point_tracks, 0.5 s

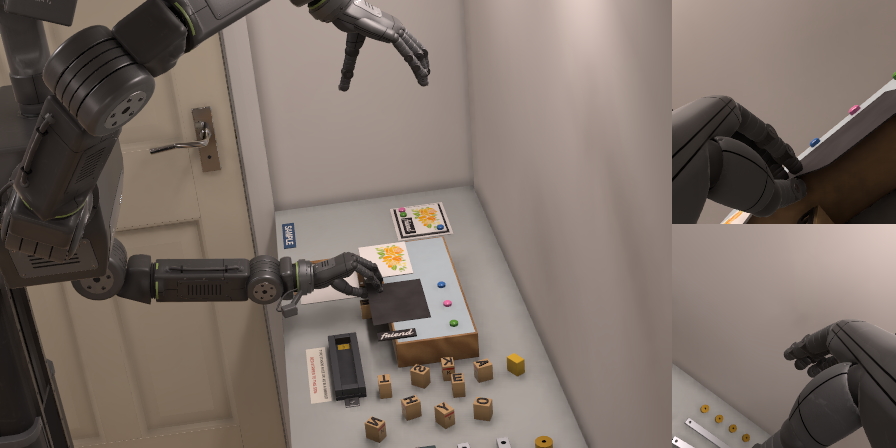R 60 -187 1447, 11 88 46, 99 -13 2, 81, tips 13 -10 103, 18 89 104, 3 90 105, -11 90 102, -24 88 86. L 70 120 2034, 81 49 32, -58 74 33, 3, tips 13 -31 104, 18 -47 105, 3 -48 105, -11 -45 102, -23 -45 92. Base. Camera 1114, -11 -88 -46
0: (373.0, -12.6, 1.391)
1: (342.8, 83.0, 1.446)
2: (420.0, 73.2, 1.448)
3: (0.013, -0.010, 0.103)
4: (0.018, 0.089, 0.104)
5: (0.003, 0.090, 0.105)
6: (-0.011, 0.090, 0.102)
7: (-0.024, 0.088, 0.086)
10: (319.7, 257.3, 1.996)
11: (369.8, 293.5, 2.038)
12: (377.4, 284.2, 2.030)
13: (0.013, -0.031, 0.104)
14: (0.018, -0.047, 0.105)
15: (0.003, -0.048, 0.105)
16: (-0.011, -0.045, 0.102)
17: (-0.023, -0.045, 0.092)
base: (0.000, 0.000, 0.000)

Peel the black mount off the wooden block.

0: (373.2, -12.7, 1.392)
1: (343.1, 82.9, 1.447)
2: (420.2, 73.0, 1.448)
10: (322.1, 250.3, 1.988)
11: (372.9, 286.2, 2.030)
12: (379.4, 278.1, 2.024)
13: (0.014, -0.044, 0.100)
14: (0.017, -0.042, 0.103)
15: (0.003, -0.045, 0.104)
16: (-0.010, -0.041, 0.101)
17: (-0.023, -0.044, 0.092)
